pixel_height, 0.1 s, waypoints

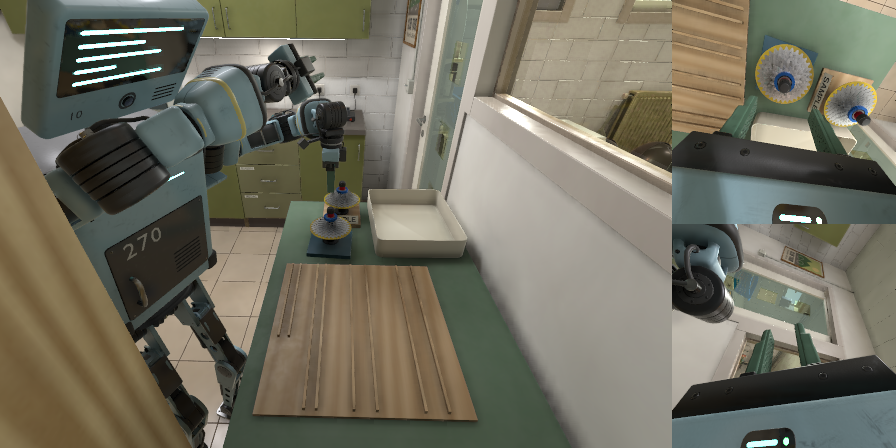R -50 109 843, 44 -2 90, -49 -84 22, 29. L -10 441 900, 0 100 0, 3 0 100, 70. Base. Camera 688, 1 55 83, 100 -1 0

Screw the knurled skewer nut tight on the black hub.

done
